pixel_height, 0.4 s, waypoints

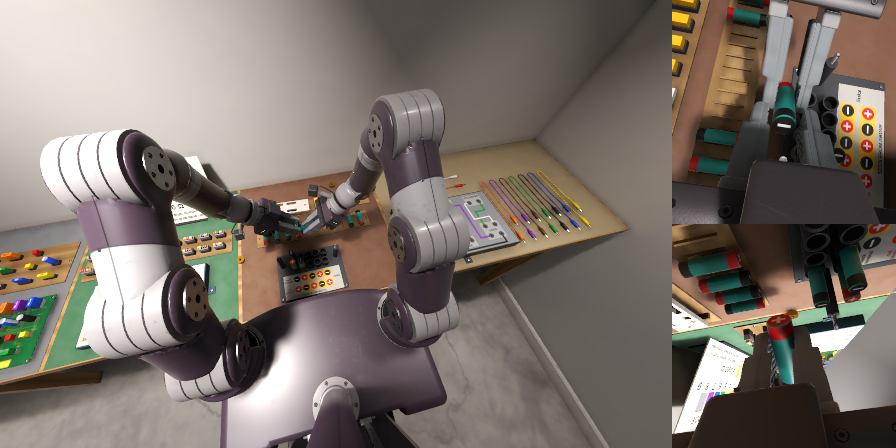R -88 610 361, -69 71 -16, 23 -1 -97, 17. L -126 584 353, 69 71 16, 23 -1 -97, 25. Base. Camera 741, 0 85 52, 100 0 0

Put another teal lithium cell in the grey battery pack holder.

R307227131500500500496 L296225150500500500500 B500500500
